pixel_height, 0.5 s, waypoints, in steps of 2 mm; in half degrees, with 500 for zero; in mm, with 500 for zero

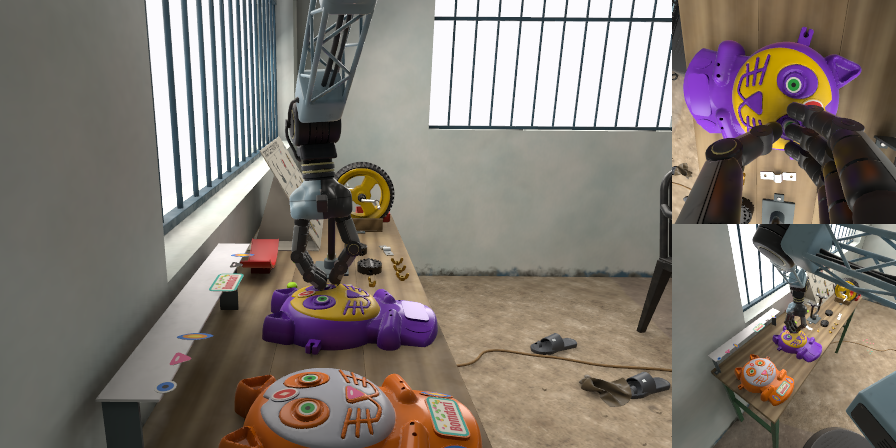R -14 325 875, 9 99 -14, -100 9 -1, 2, tips 0 -14 176, 30 12 178, 0 11 177, -30 12 178. Camera 1168, 0 25 97, 100 -1 0

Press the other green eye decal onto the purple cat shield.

R327272423500500507501t500500500i500500500m500502501r500500500
